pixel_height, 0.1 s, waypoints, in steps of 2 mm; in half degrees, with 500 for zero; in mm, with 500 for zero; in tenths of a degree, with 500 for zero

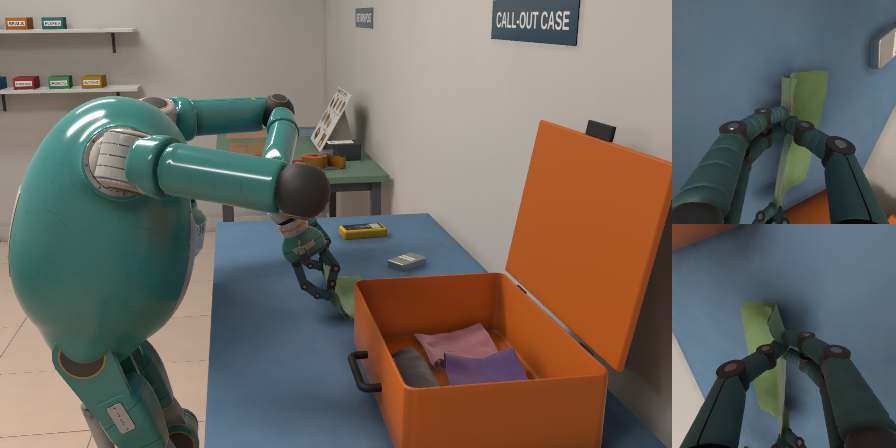R -24 559 1471, 42 91 5, -90 42 -13, 0, tips 0 -6 146, 12 5 147, -12 6 147. L -46 558 1654, 42 91 6, 89 -42 14, 0, tips 0 8 145, 12 -4 146, -12 -3 147. Base. Camera 1419, 0 27 96, 100 1 0

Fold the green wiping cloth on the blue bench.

R321293426500501505500t500523487i500484492m500483491 L313265426500500500501t500479488i500517491m500517491 B500500500
